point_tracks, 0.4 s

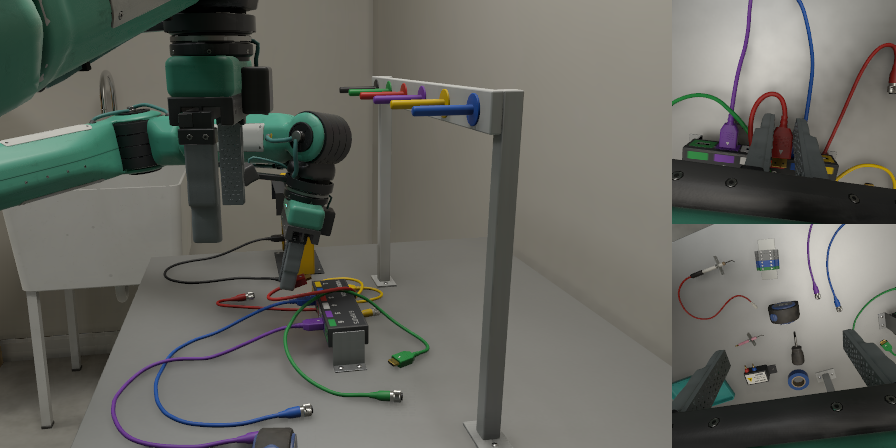R -95 -14 499, 1 96 27, -1 -27 96, 110. L -71 79 873, -23 95 23, -14 -27 95, 19. Camera 400, -1 -96 -27
0: (211.5, 56.7, 0.467)
1: (204.9, 227.1, 0.437)
2: (233.1, 189.5, 0.562)
10: (304.3, 198.6, 0.845)
11: (285.8, 272.4, 0.892)
12: (287.4, 281.8, 0.855)

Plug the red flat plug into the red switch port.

0: (211.1, 56.6, 0.467)
1: (204.6, 227.0, 0.437)
2: (232.8, 189.4, 0.562)
10: (312.8, 208.2, 0.851)
11: (285.6, 281.6, 0.885)
12: (286.2, 286.4, 0.866)
